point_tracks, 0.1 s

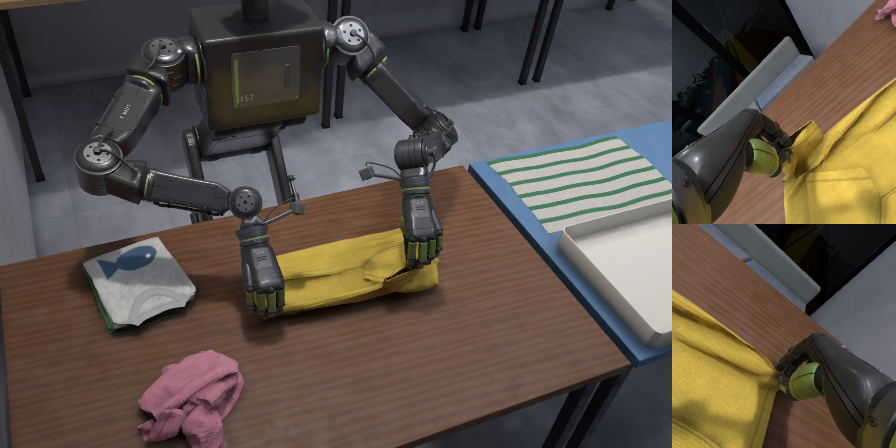R -129 169 1414, -1 80 60, 36 56 -75, 0, tips 16 41 123, 21 56 125, 4 55 124, -13 51 121, -28 53 110. L 157 76 1458, -3 82 57, -19 -57 80, 0, tips 16 -43 122, 21 -57 124, 4 -56 124, -12 -54 122, -27 -56 109. Base. Camera 1138, 6 -73 -68
0: (269.0, 260.6, 1.343)
1: (270.5, 302.4, 1.422)
2: (273.3, 308.8, 1.407)
3: (0.016, 0.041, 0.123)
4: (0.021, 0.056, 0.125)
5: (0.004, 0.055, 0.124)
6: (-0.013, 0.051, 0.121)
7: (-0.028, 0.053, 0.110)
10: (415.1, 211.8, 1.390)
11: (408.1, 256.1, 1.466)
12: (410.6, 261.9, 1.450)
13: (0.016, -0.043, 0.122)
14: (0.021, -0.057, 0.124)
15: (0.004, -0.056, 0.124)
16: (-0.012, -0.054, 0.122)
17: (-0.027, -0.056, 0.109)
base: (0.000, 0.000, 0.000)

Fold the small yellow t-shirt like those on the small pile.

0: (268.6, 258.2, 1.346)
1: (270.0, 300.4, 1.425)
2: (272.8, 306.6, 1.410)
3: (0.016, 0.046, 0.121)
4: (0.021, 0.051, 0.123)
5: (0.004, 0.052, 0.124)
7: (-0.027, 0.053, 0.110)
10: (411.5, 206.4, 1.399)
11: (404.8, 251.1, 1.474)
12: (407.6, 256.7, 1.458)
13: (0.016, -0.045, 0.121)
14: (0.021, -0.055, 0.123)
